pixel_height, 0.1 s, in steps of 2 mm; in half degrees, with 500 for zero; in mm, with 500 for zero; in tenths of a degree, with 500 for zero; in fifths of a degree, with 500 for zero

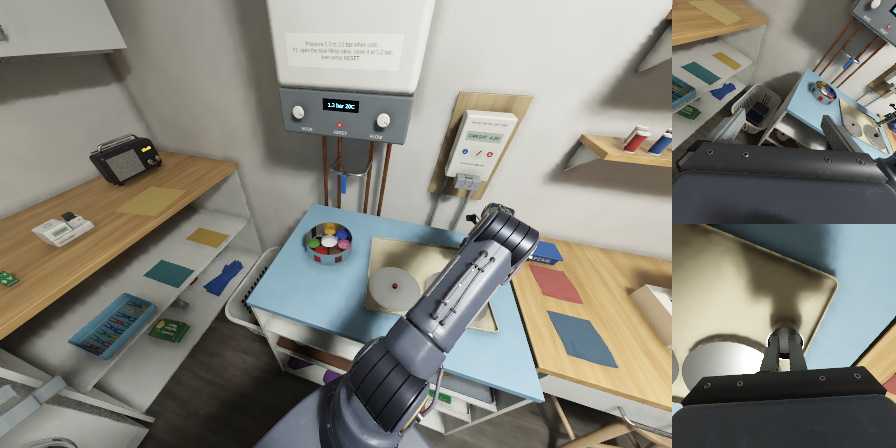R 495 660 533, 0 100 0, 98 0 21, 12. L -454 399 82, 14 41 90, 94 -35 1, 110. Base. Head -41 41. Camera 1487, 0 66 75, 100 0 0

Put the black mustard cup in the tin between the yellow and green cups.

R467262412500499500516 L023392544500500500500 B500500500 E501500
